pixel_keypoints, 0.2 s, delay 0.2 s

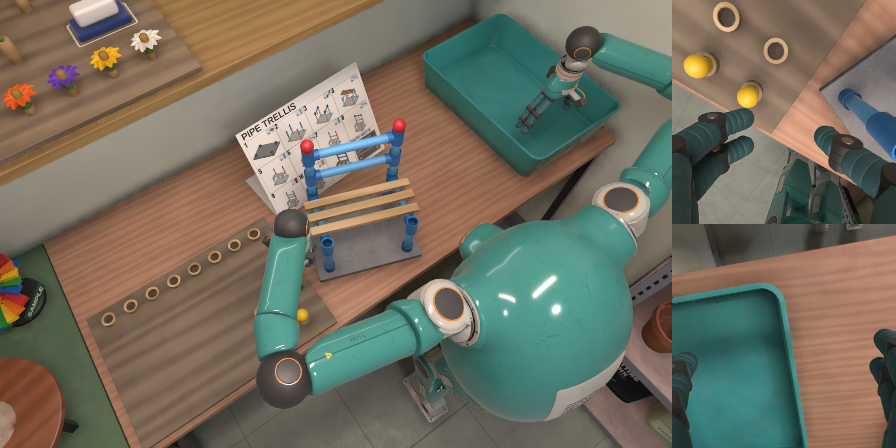R 552 -287 1276, 2 48 88, -88 42 -21, 126, tips 0 -75 146, 12 74 147, -12 74 147. L -82 119 1169, 3 49 87, 43 -79 43, 44, tips 0 31 145, 12 -30 146, -12 -30 146. Base. Camera 2093, -3 -48 -88

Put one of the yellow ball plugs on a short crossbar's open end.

R724287500728322500685352500 L439596517451608514440638517t500500500i500500500m500500500 B500500500
